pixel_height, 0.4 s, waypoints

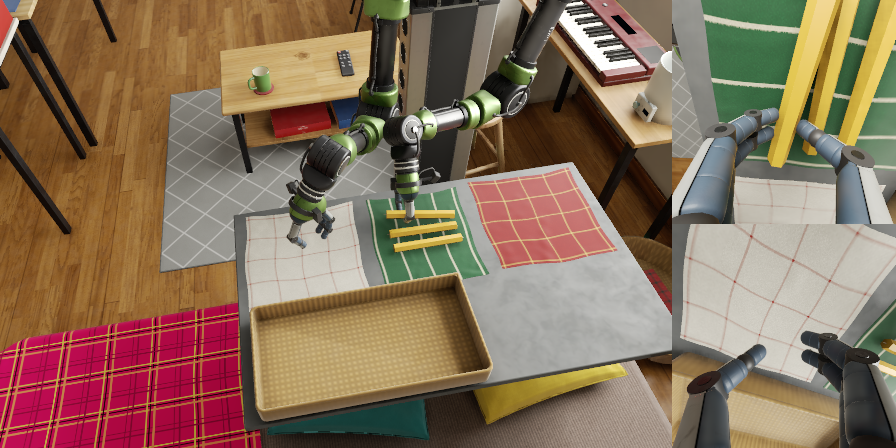R -110 1005 778, 1 100 0, 79 -1 62, 38, tips 0 -28 145, 12 26 147, -12 27 147. L 129 1075 905, 1 100 0, 14 0 -99, 20, tips 0 22 145, 12 -13 146, -12 -17 146. Base. Camera 1115, -4 78 63, 100 5 0

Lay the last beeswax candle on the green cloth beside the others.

R311236110500500500499t500500501i500500500m500500500 L404216018500500501502t500502500i500498500m500498500 B500500500
